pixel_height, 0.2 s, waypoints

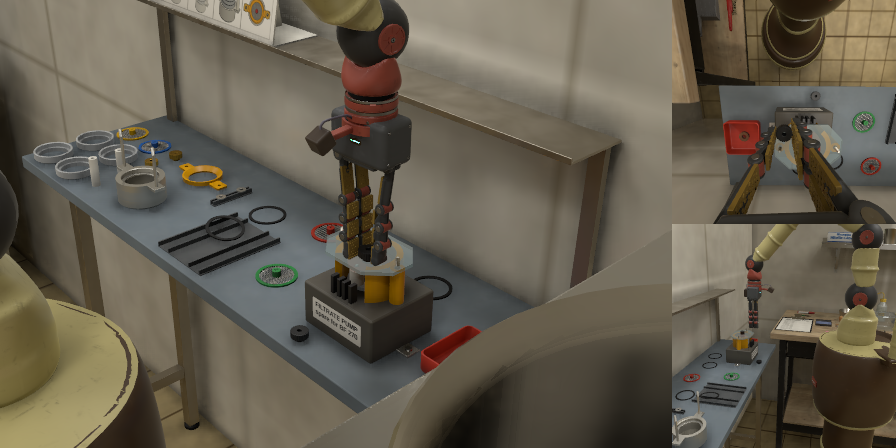R 40 575 1006, 0 100 -1, -69 0 72, 24. Camera 748, 0 48 88, 100 0 0

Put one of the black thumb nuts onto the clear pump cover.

R394235173501499500496
